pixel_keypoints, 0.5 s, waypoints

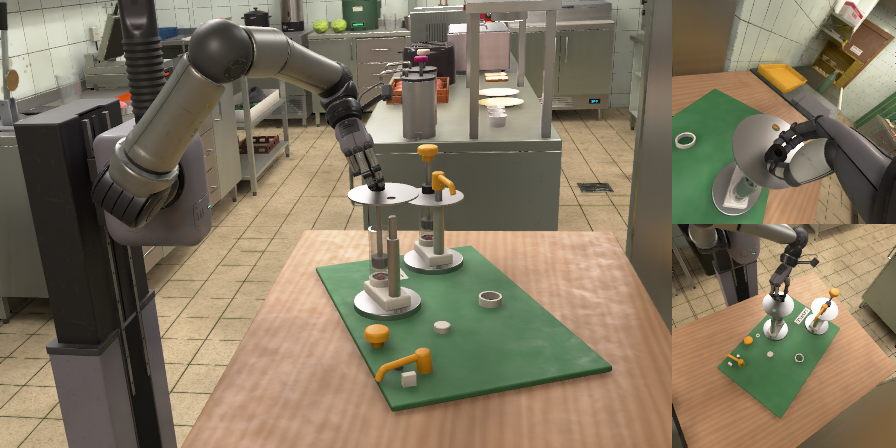R 68 -74 1235, 36 90 25, -2 28 -96, 18, tips 12 26 104, 20 57 105, 4 56 105, -8 36 47. Base. Camera 583, -5 -94 -34

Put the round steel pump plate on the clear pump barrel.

R515357507539452501539456513t502524490i498485495m500488495r500500500
